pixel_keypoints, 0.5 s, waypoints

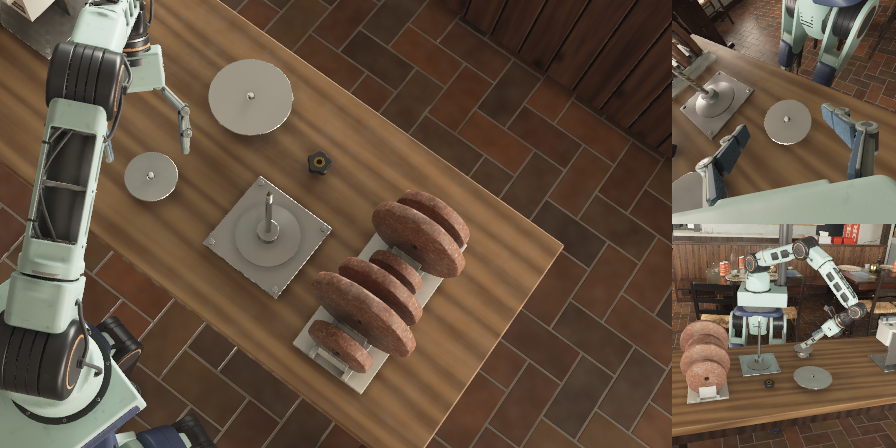R -334 -128 1576, 5 90 44, -98 12 -14, 120. Base. Camera 1563, 8 -32 -94

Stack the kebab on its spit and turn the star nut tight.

R306330524 B500500500
